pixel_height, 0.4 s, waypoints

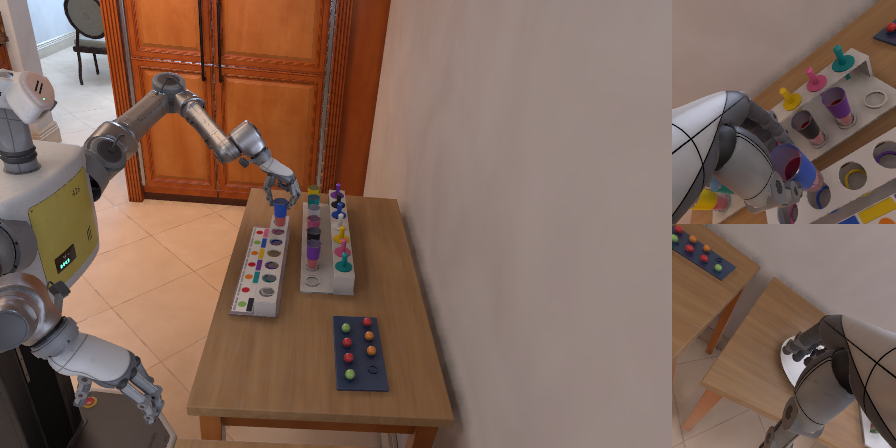R -291 682 516, 0 100 0, 100 0 -6, 104, tips 9 -10 133, 25 112 135, 7 113 135, -11 113 131. L -105 735 1314, 0 100 0, -100 0 -1, 36, tips 14 -24 134, 26 -76 136, 7 -76 135, -11 -46 60. Base. Camera 908, 5 52 85, 100 -10 0

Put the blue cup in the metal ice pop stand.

R118399226 L277206152500500500485t501487498i499507499m500506498r500501500 B500500500
